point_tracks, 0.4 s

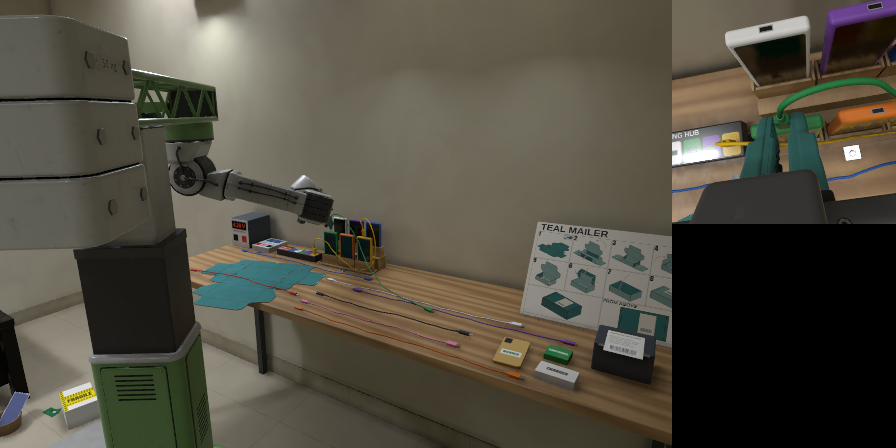R -30 -2 1812, 40 60 69, 81 13 -58, 12. Base. Camera 626, -3 -97 -25
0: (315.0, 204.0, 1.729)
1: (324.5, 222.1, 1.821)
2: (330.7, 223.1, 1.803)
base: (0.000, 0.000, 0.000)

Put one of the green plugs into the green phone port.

0: (315.1, 208.5, 1.733)
1: (325.7, 226.5, 1.822)
2: (329.6, 227.1, 1.810)
